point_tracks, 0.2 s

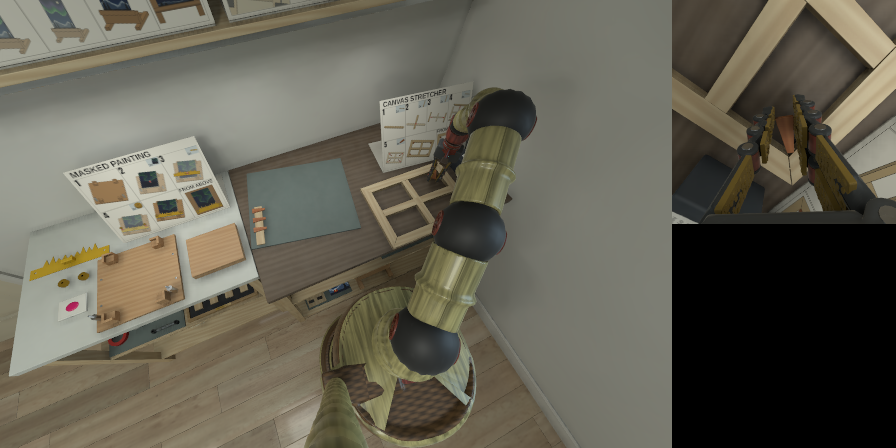R 430 -207 1093, -1 49 87, -90 -39 21, 22. Base. Camera 912, 0 -47 -88
0: (444.5, 155.5, 0.989)
1: (438.5, 177.1, 1.089)
2: (429.1, 173.8, 1.097)
base: (0.000, 0.000, 0.000)

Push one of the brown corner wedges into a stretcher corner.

0: (444.9, 155.0, 0.988)
1: (439.0, 176.5, 1.089)
2: (429.9, 173.3, 1.098)
